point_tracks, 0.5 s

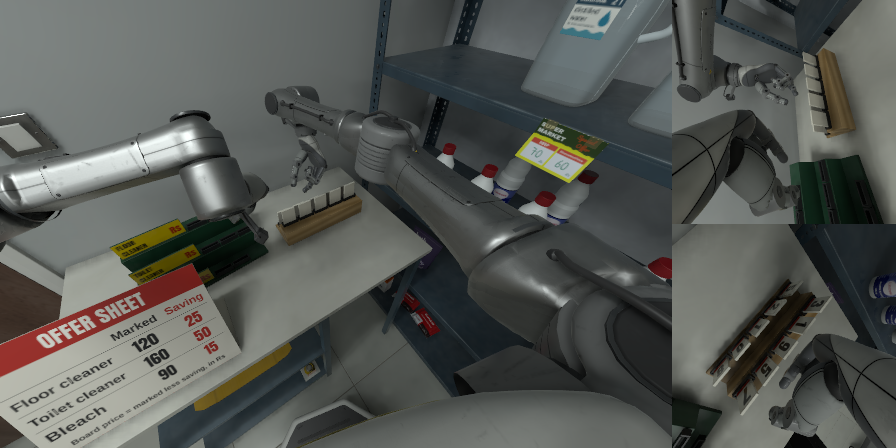R -111 -120 746, -43 90 5, 72 30 63, 14, tips 15 29 134, 17 72 135, 7 47 80, -11 43 71. L -219 -29 566, -52 40 76, -39 68 -62, 20, tips 14 -25 134, 17 -76 136, 7 -47 81, -11 -43 71. Base. Camera 656, 0 -68 -73
0: (315.8, 148.8, 0.740)
1: (294.8, 182.1, 0.735)
2: (303.8, 186.6, 0.757)
3: (0.015, 0.029, 0.134)
4: (0.017, 0.072, 0.135)
5: (0.007, 0.047, 0.080)
6: (-0.011, 0.043, 0.071)
10: (256.0, 184.2, 0.476)
11: (236.6, 216.2, 0.554)
12: (247.2, 205.2, 0.579)
13: (0.014, -0.025, 0.134)
14: (0.017, -0.076, 0.136)
15: (0.007, -0.047, 0.081)
16: (-0.011, -0.043, 0.071)
base: (0.000, 0.000, 0.000)

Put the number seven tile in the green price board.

0: (304.9, 146.2, 0.711)
1: (291.4, 185.1, 0.719)
2: (298.1, 186.1, 0.749)
4: (0.016, 0.072, 0.135)
5: (0.007, 0.047, 0.081)
6: (-0.011, 0.043, 0.072)
10: (278.0, 201.3, 0.457)
11: (260.3, 221.6, 0.554)
12: (275.0, 213.5, 0.572)
